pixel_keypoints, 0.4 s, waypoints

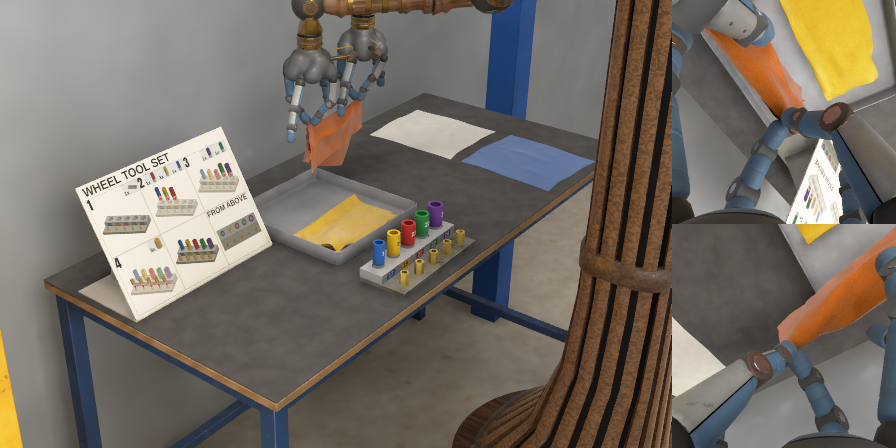R 65 -326 2549, 0 88 47, -89 -22 40, 0, tips 0 5 177, 116 0 177, 0 18 176, -115 0 177. L -61 -252 2413, 0 88 47, 93 17 -32, 0, tips 0 10 177, 116 0 177, 0 -8 177, -116 0 177. Base. Camera 1166, 0 -88 -47

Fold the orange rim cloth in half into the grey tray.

R543238503545307503538305503t500520486i500500500m500472482r500500500 L492269502497341502489339502t500479486m500530477r500500500 B500500500
